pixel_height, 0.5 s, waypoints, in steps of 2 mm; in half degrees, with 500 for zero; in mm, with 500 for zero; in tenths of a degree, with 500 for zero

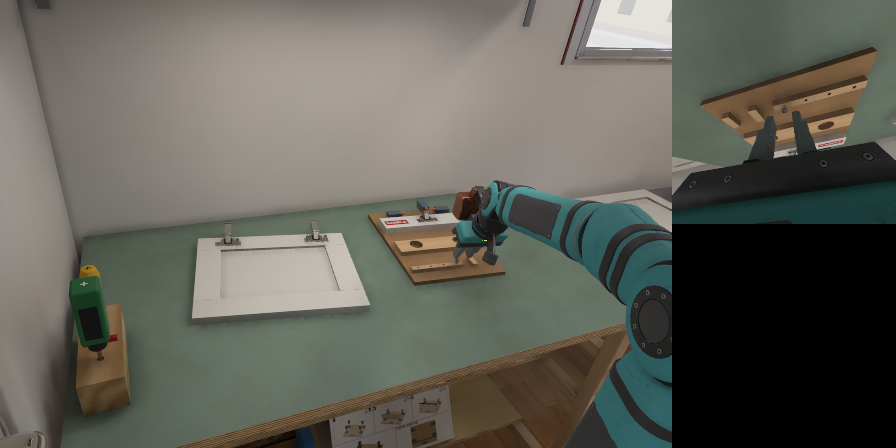R 370 625 970, -10 88 46, -98 0 -21, 24. Base. Camera 1512, 4 50 86, 100 -8 0

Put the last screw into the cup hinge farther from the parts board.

R457258430500500499500 B500500500
